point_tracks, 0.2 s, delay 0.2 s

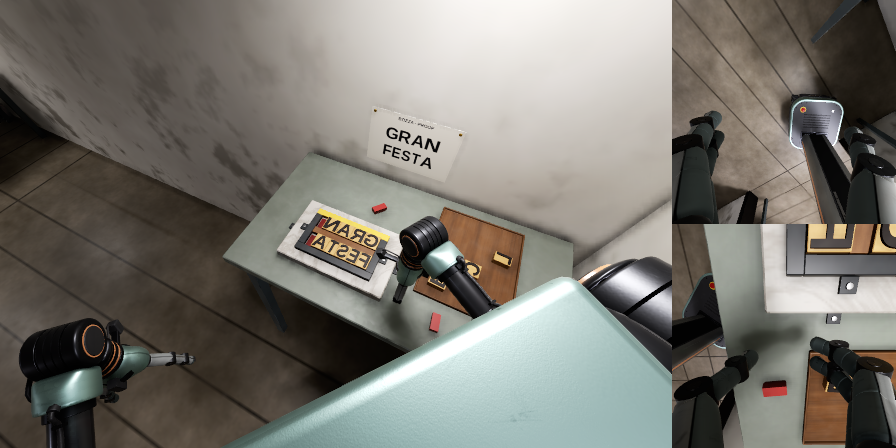R 170 162 767, -1 57 82, 40 -75 53, 55, tips 0 -37 145, 12 36 146, -12 36 146. L -382 313 605, 0 58 81, 91 -33 24, 126, tips 0 75 145, 12 -74 147, -12 -74 147. Base. Camera 1676, 0 -58 -81
0: (409.8, 263.9, 0.668)
1: (395.7, 297.6, 0.747)
2: (404.0, 272.9, 0.786)
3: (0.000, -0.037, 0.145)
4: (0.012, 0.036, 0.146)
5: (-0.012, 0.036, 0.146)
10: (114.9, 363.3, 0.508)
11: (186.9, 359.0, 0.622)
12: (111.7, 390.9, 0.588)
13: (0.000, 0.075, 0.145)
14: (0.012, -0.074, 0.147)
15: (-0.012, -0.074, 0.147)
base: (0.000, 0.000, 0.000)

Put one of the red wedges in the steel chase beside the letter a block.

0: (448.4, 292.7, 0.649)
1: (430.3, 324.9, 0.726)
2: (436.4, 297.9, 0.767)
10: (115.3, 363.3, 0.507)
11: (187.2, 359.1, 0.622)
12: (111.9, 391.0, 0.587)
